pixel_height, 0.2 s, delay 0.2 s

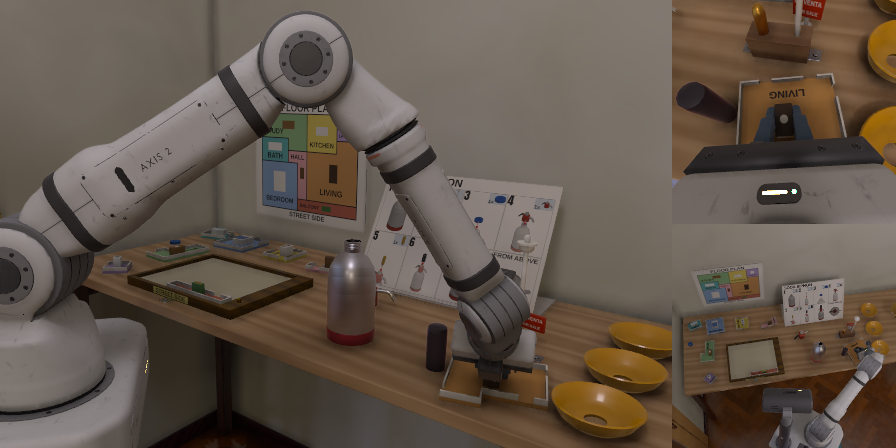R 256 397 782, 25 71 66, 94 0 -35, 23. Base. Camera 422, 0 21 98, 100 -2 0

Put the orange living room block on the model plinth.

R491359039500500500477
